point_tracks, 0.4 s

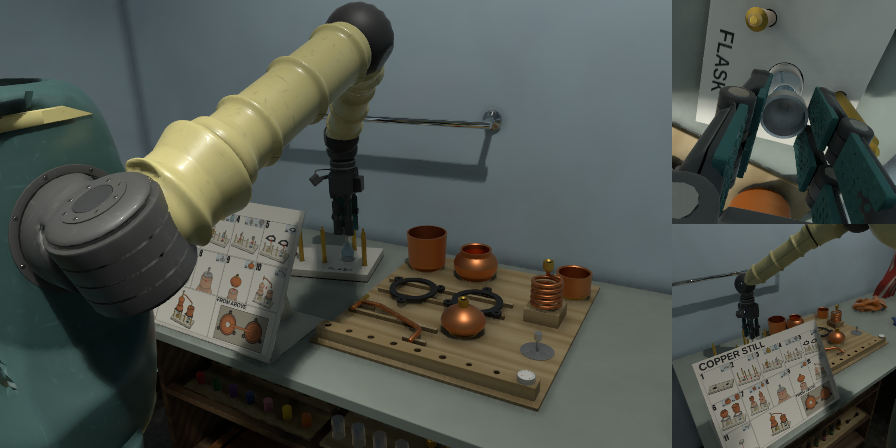R 26 4 1511, 6 94 33, 31 -33 89, 29. Camera 1397, -6 -94 -34
0: (342.6, 179.1, 1.471)
1: (342.2, 227.8, 1.490)
2: (347.9, 221.3, 1.533)

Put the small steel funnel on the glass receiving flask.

0: (342.7, 182.2, 1.473)
1: (344.2, 228.8, 1.505)
2: (346.5, 226.0, 1.523)
